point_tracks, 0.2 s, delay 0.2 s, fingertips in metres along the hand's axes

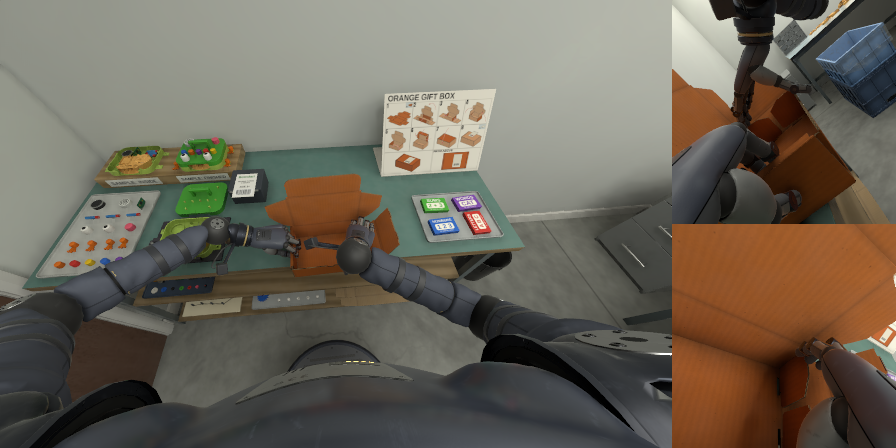R 48 73 685, 1 50 86, 23 -84 49, 96, tips 15 -34 108, 21 128 109, 4 129 110, -12 128 106, -30 122 87. L -135 92 691, 41 47 79, -91 27 31, 4, tips 17 -38 124, 22 -58 125, 1 -57 125, -10 -45 58, -22 -42 51. Base. Head -6 56. Camera 670, 0 -56 -83
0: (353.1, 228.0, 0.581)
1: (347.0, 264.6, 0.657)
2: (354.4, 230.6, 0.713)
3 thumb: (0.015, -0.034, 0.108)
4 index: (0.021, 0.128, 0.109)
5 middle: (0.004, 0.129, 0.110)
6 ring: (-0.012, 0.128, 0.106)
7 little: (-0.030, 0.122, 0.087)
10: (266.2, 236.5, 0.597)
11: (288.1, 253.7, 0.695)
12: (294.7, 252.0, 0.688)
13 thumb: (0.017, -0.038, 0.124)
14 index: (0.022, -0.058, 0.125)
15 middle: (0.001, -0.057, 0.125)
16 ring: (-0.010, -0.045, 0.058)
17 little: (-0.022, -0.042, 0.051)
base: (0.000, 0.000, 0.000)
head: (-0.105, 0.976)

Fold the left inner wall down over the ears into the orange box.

0: (353.3, 228.2, 0.590)
1: (347.1, 265.6, 0.661)
2: (354.3, 232.5, 0.722)
3 thumb: (0.014, -0.033, 0.109)
5 middle: (0.003, 0.120, 0.115)
7 little: (-0.030, 0.124, 0.086)
10: (271.2, 234.5, 0.597)
11: (288.6, 253.2, 0.696)
12: (294.6, 252.0, 0.692)
13 thumb: (0.019, -0.056, 0.117)
14 index: (0.022, -0.047, 0.120)
15 middle: (0.006, -0.048, 0.120)
16 ring: (-0.010, -0.044, 0.056)
